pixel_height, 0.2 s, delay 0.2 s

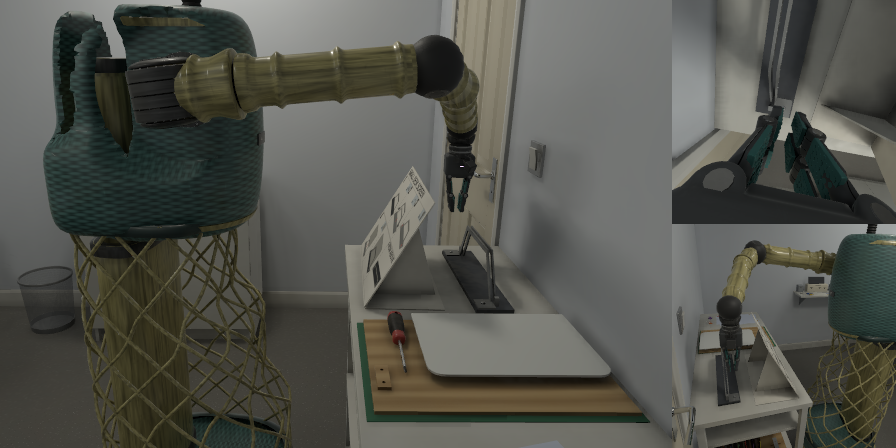R 355 402 1486, 1 100 0, -100 1 7, 15. Base. Camera 568, 0 30 95, 100 -1 0

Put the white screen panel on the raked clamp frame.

R466210179500463501500 B500500500
